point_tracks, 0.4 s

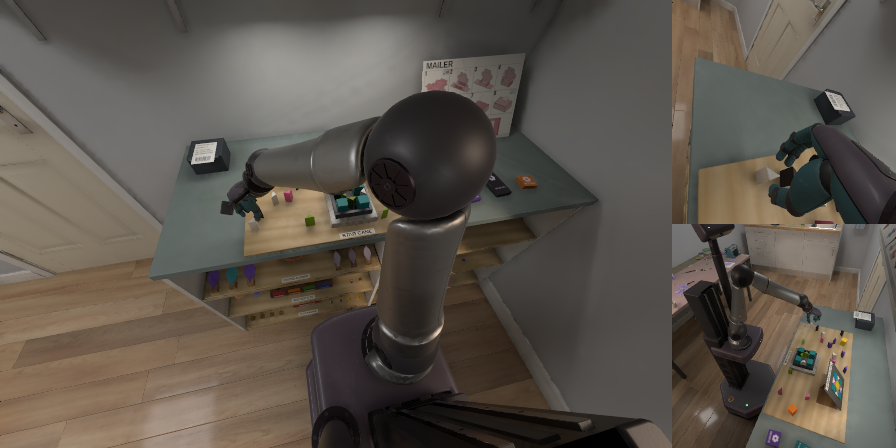R -245 -27 656, 0 58 81, -87 -41 29, 31, tips 15 24 124, 24 70 125, 6 70 126, -10 40 66, -21 39 59. Base. Head -12 54. Camera 1418, 0 -58 -81
0: (234.5, 183.1, 0.558)
1: (256.4, 217.1, 0.648)
2: (242.9, 210.0, 0.663)
3: (0.015, 0.024, 0.124)
4: (0.024, 0.070, 0.125)
5: (0.006, 0.070, 0.126)
6: (-0.010, 0.040, 0.066)
7: (-0.021, 0.039, 0.059)
base: (0.000, 0.000, 0.000)
head: (-0.204, 0.949)

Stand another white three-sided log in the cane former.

0: (234.6, 185.6, 0.563)
1: (256.2, 218.9, 0.653)
2: (242.8, 211.8, 0.668)
6: (-0.010, 0.040, 0.065)
7: (-0.021, 0.039, 0.060)
